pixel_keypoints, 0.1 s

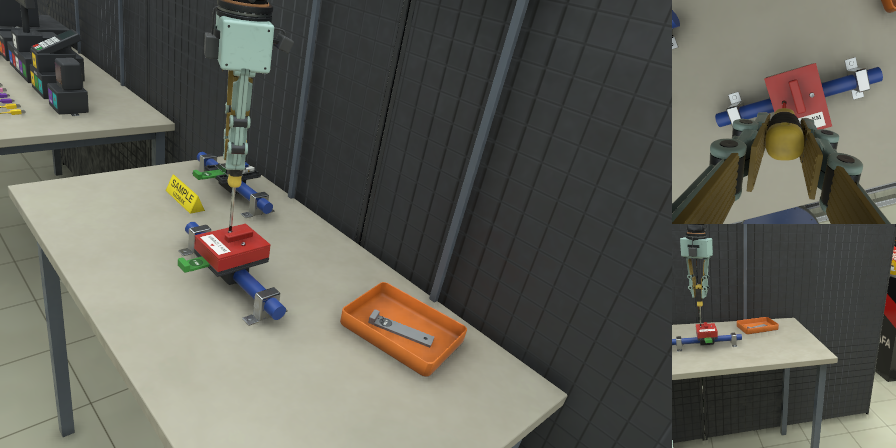R -187 -132 1000, -16 87 47, 27 49 -83, 32. Base. Camera 651, 16 -87 -47

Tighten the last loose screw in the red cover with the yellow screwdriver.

R403298502402388500395399505 B500500500
